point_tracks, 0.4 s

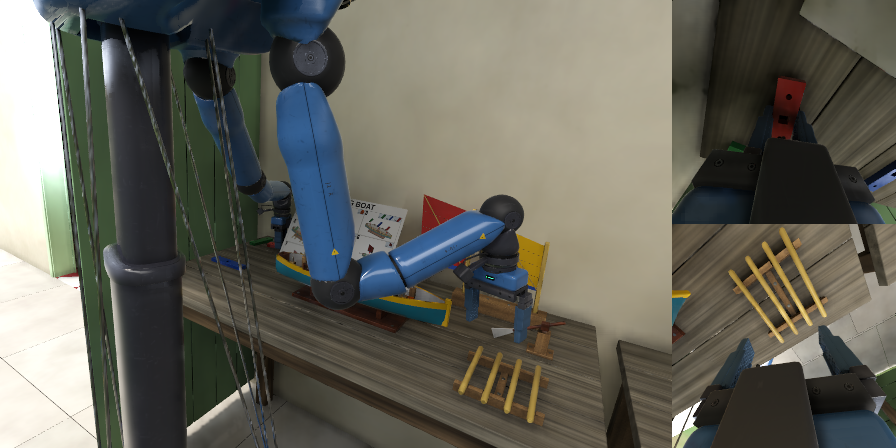R 315 198 766, 7 96 28, 59 19 -78, 94. L -226 83 1577, -7 96 26, -29 22 -93, 31. Base. Camera 529, 7 -96 -26
0: (497.2, 266.7, 0.732)
1: (469.2, 312.1, 0.810)
2: (521.9, 334.8, 0.721)
10: (280.7, 214.9, 1.547)
11: (276.9, 245.1, 1.554)
12: (282.1, 241.7, 1.601)
base: (0.000, 0.000, 0.000)

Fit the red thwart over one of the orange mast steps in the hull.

0: (497.2, 266.8, 0.731)
1: (469.2, 312.1, 0.810)
2: (522.0, 334.8, 0.721)
10: (278.4, 200.5, 1.517)
11: (276.5, 230.4, 1.539)
12: (278.2, 229.1, 1.558)
